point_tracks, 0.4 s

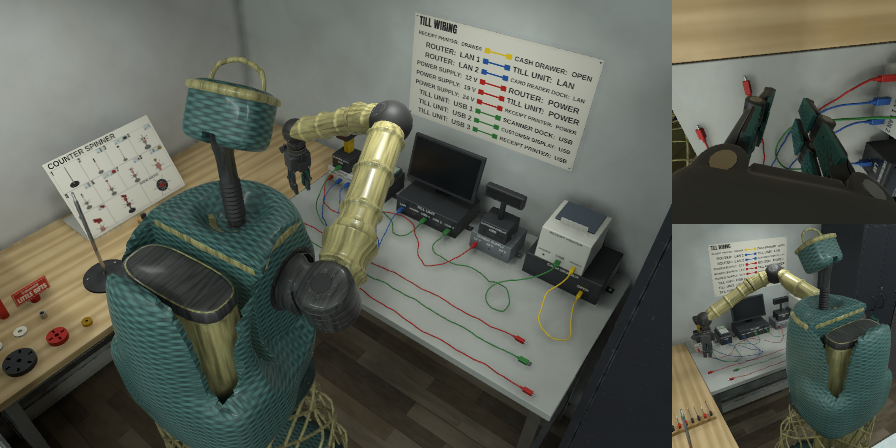R -130 -141 2022, 3 72 69, 88 -34 33, 34. Base. Camera 1314, -3 -76 -65
0: (296.6, 157.1, 1.939)
1: (292.2, 186.2, 2.013)
2: (305.7, 181.4, 2.031)
base: (0.000, 0.000, 0.000)

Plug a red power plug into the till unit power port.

0: (289.4, 171.1, 1.928)
1: (285.1, 201.6, 1.995)
2: (297.6, 194.1, 2.025)
base: (0.000, 0.000, -0.001)
